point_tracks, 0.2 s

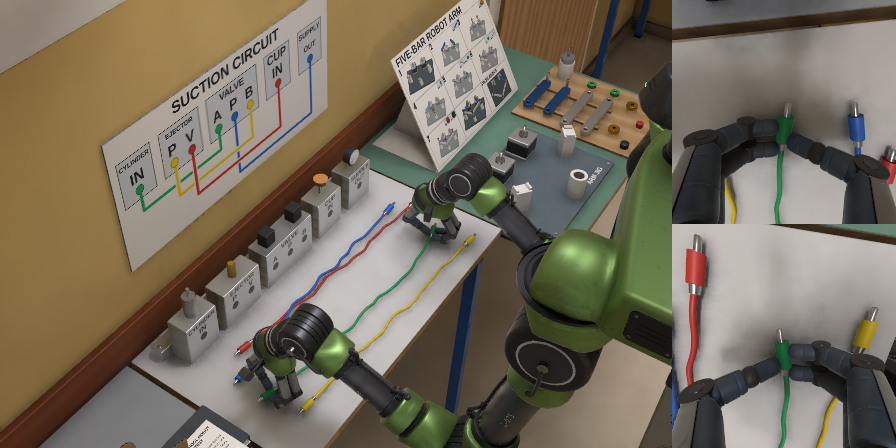R 212 26 1945, 5 63 78, 93 26 -27, 6, tips 0 -11 127, 12 12 131, -12 11 129. L -121 320 1646, -9 78 62, -69 -50 52, 6, tips 0 11 126, 12 -13 132, -12 -11 129. Base. Camera 1384, 0 -72 -70
0: (432.3, 199.8, 1.852)
1: (424.9, 233.2, 1.949)
2: (436.0, 236.2, 1.942)
3: (0.000, -0.011, 0.127)
4: (0.012, 0.012, 0.131)
5: (-0.012, 0.011, 0.129)
10: (273.9, 349.3, 1.572)
11: (266.3, 389.0, 1.653)
12: (275.2, 397.2, 1.640)
13: (0.000, 0.011, 0.126)
14: (0.012, -0.013, 0.132)
15: (-0.012, -0.011, 0.129)
base: (0.000, 0.000, 0.000)

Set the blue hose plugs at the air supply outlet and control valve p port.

0: (434.1, 202.0, 1.856)
1: (428.0, 235.6, 1.952)
2: (436.6, 237.9, 1.947)
3: (0.000, -0.002, 0.121)
4: (0.012, 0.001, 0.124)
5: (-0.012, 0.003, 0.125)
10: (275.6, 351.0, 1.576)
11: (268.9, 391.4, 1.656)
12: (275.9, 397.8, 1.646)
13: (0.000, 0.002, 0.121)
14: (0.012, -0.002, 0.124)
15: (-0.012, -0.003, 0.125)
